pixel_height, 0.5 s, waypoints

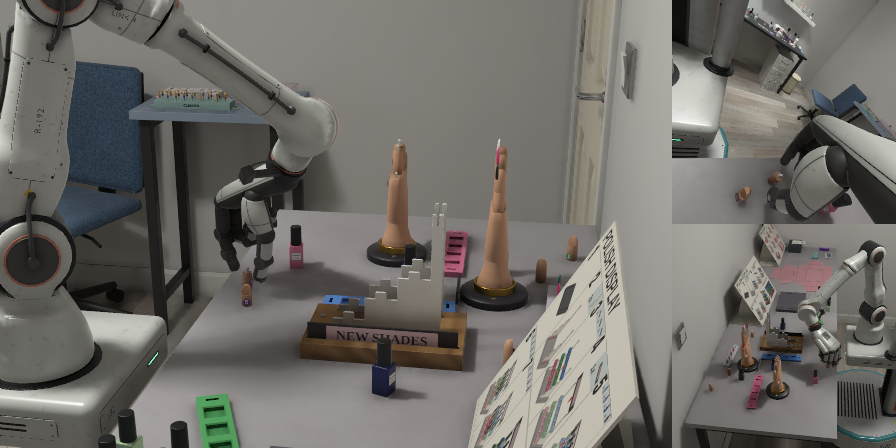R -155 583 1452, 0 100 1, -72 0 70, 25, tips 21 34 177, 22 99 178, 9 61 105, -14 57 93, -30 56 85. Base. Camera 627, 0 33 94, 100 1 0

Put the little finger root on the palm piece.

R246272031500499499500t500500500i500499500m500500500r500500499l500500500 B500500500
